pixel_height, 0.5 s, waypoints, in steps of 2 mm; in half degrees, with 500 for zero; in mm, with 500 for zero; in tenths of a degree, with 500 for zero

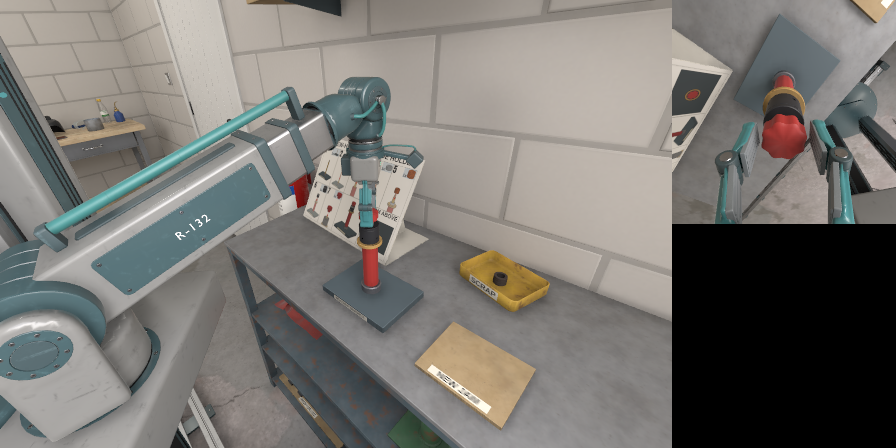R 42 308 568, 0 100 0, -21 0 -98, 50. Base. Camera 1336, -4 50 87, 100 9 0

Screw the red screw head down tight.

R367213514500358500500 B500500500
